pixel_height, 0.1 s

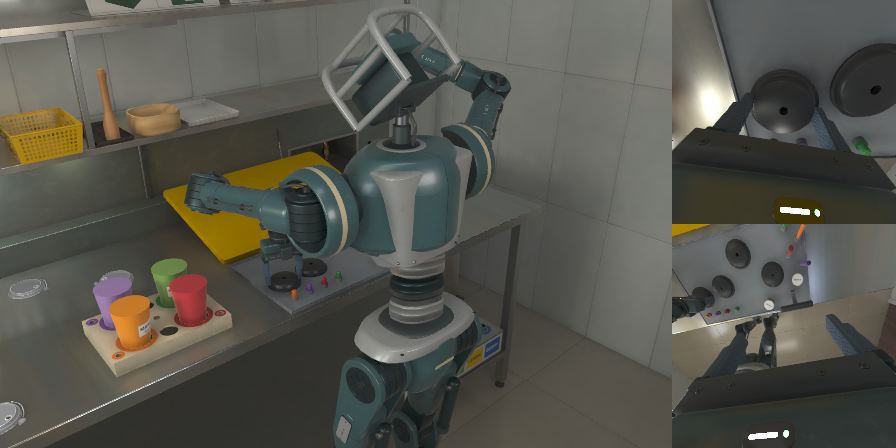R 149 467 1704, 0 100 0, 77 0 64, 110. L -166 870 1487, 0 100 0, 91 0 40, 82. Base. Camera 902, -1 43 90, 100 2 0

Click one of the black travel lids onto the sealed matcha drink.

R390115434 L281270051500500500495 B500500500
